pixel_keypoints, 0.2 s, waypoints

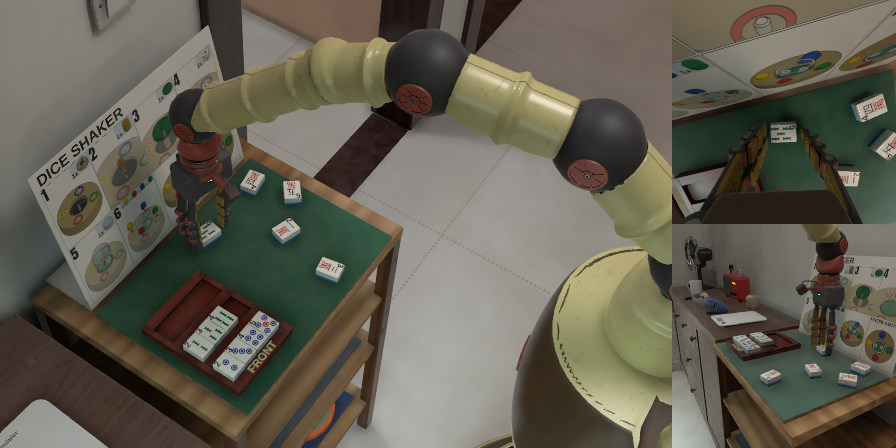R -224 5 1687, -4 61 79, 72 -53 45, 54. Camera 1396, 4 -61 -79

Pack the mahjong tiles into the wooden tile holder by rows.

R367440503359517505384493500
